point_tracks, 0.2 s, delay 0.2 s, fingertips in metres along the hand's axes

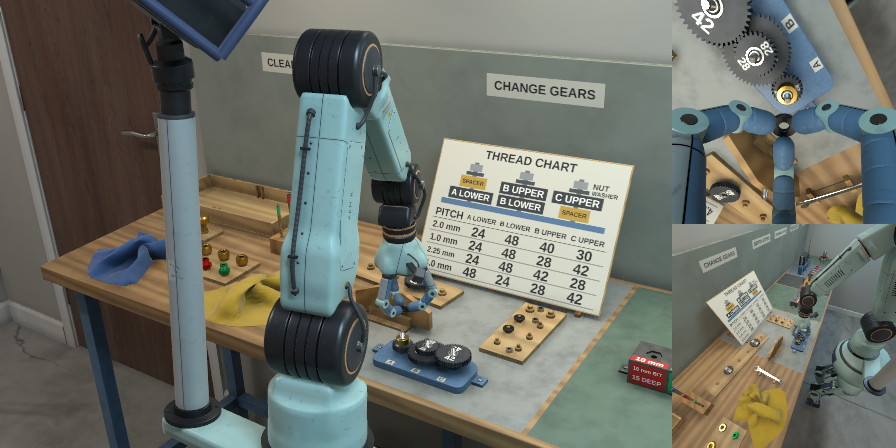R 124 159 1498, 8 91 41, -97 -3 24, 16, tips 0 -16 133, 14 8 133, -14 8 132. Base. Camera 863, -7 -91 -40
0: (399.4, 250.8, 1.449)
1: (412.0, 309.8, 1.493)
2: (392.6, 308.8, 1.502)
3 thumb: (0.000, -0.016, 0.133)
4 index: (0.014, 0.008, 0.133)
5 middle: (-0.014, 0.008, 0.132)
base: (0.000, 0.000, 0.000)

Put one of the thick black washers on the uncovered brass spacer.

0: (398.9, 251.9, 1.450)
1: (407.0, 310.7, 1.495)
2: (395.8, 310.1, 1.500)
3 thumb: (0.000, -0.013, 0.131)
4 index: (0.008, 0.005, 0.129)
5 middle: (-0.009, 0.005, 0.129)
